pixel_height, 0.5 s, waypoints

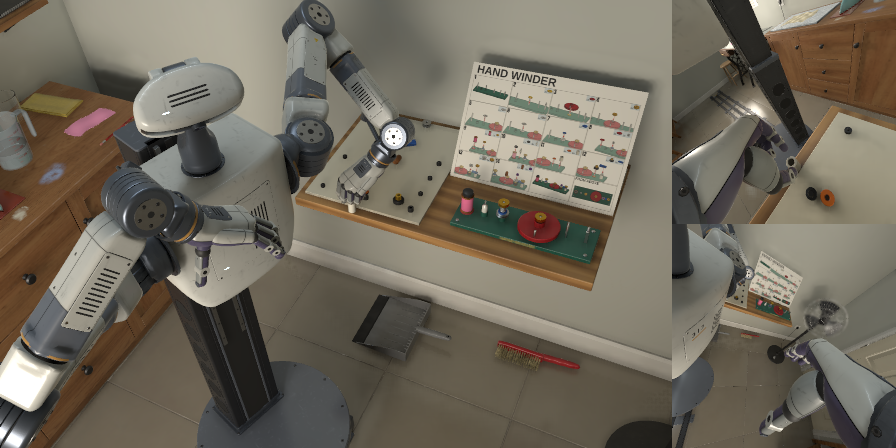R -219 729 678, -1 100 0, 83 0 56, 96, tips 15 -12 123, 21 106 124, 4 106 125, -13 107 122, -28 104 102. L -64 1132 1256, -14 97 22, 84 0 54, 15, tips 15 -25 124, 15 -68 126, 7 -43 74, -10 -40 66, -21 -39 59. Base. Camera 1186, -6 70 71, 100 9 0

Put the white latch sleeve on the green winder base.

R235260458 L350202026501500500500t500500500i500500500r500500500l500499499 B500500500
